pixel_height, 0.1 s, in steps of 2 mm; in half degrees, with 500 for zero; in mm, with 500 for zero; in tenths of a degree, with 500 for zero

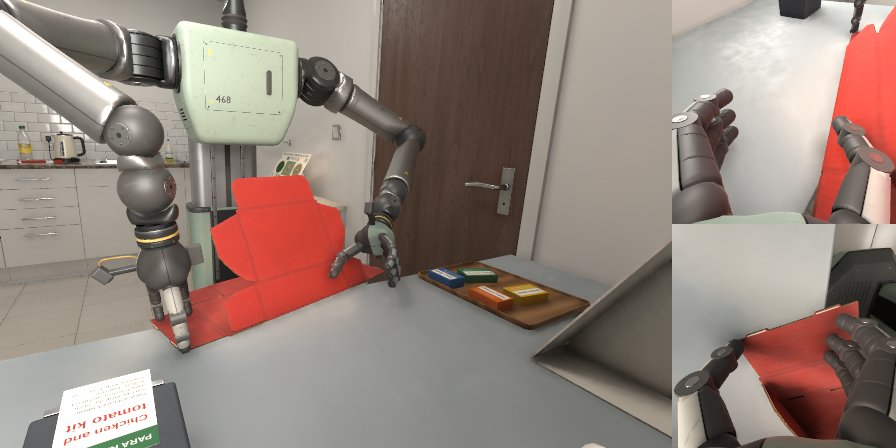R -253 307 546, 9 99 8, -51 -3 86, 89, tips 0 -54 145, 23 60 144, 0 53 146, -23 53 147. L 64 267 714, -30 43 -85, -90 17 40, 107, tips 0 64 145, 23 -61 146, 0 -61 146, -23 -60 147. Base. Camera 1146, 1 22 97, 100 -3 0

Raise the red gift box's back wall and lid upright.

R177331412498503497501t500500500i500494503m500500500r500500500 L360259451500493500501t500501500i500500500m500500500r500500500 B500500500
